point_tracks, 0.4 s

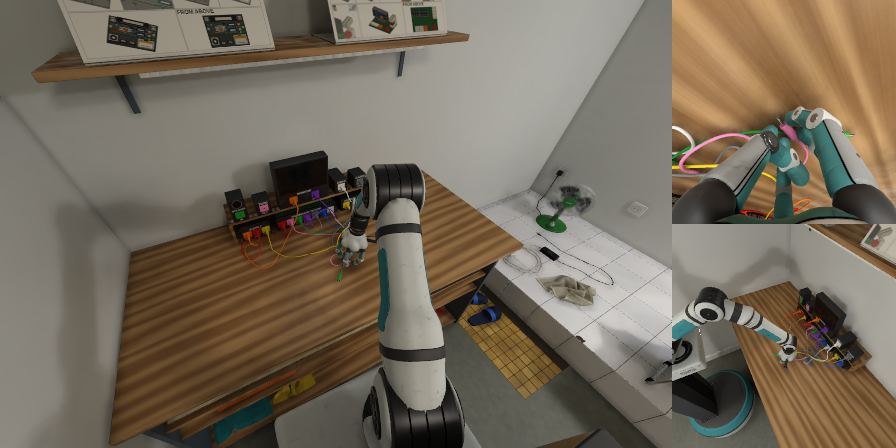R 56 141 1044, -13 77 62, -88 19 -43, 35, tips 0 28 100, 15 -5 147, 15 20 147, -15 19 147, -15 -5 147. Base. Camera 835, 0 -73 -68
0: (354.3, 236.0, 0.970)
1: (354.8, 256.6, 1.056)
2: (342.9, 260.1, 1.033)
3: (0.000, 0.028, 0.100)
4: (0.015, -0.005, 0.147)
5: (0.015, 0.020, 0.147)
6: (-0.015, 0.019, 0.147)
7: (-0.015, -0.005, 0.147)
base: (0.000, 0.000, 0.000)

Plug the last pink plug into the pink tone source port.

0: (354.2, 236.3, 0.971)
1: (354.0, 257.0, 1.056)
2: (343.6, 260.1, 1.035)
3: (0.000, 0.027, 0.099)
4: (0.013, -0.004, 0.147)
5: (0.012, 0.016, 0.147)
6: (-0.012, 0.015, 0.147)
7: (-0.013, -0.005, 0.147)
